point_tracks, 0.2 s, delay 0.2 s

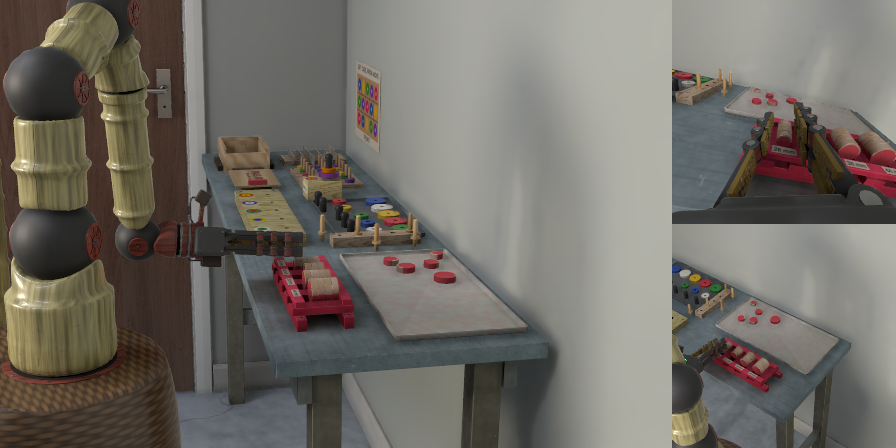R -86 38 1823, 97 4 22, 22 0 -98, 31. Base. Camera 600, 1 -96 -27
0: (224.5, 240.7, 1.797)
1: (286.5, 242.9, 1.848)
2: (291.2, 243.4, 1.798)
base: (0.000, 0.000, 0.000)

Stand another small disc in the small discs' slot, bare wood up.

0: (259.0, 212.7, 1.804)
1: (318.9, 219.8, 1.859)
2: (320.7, 237.8, 1.815)
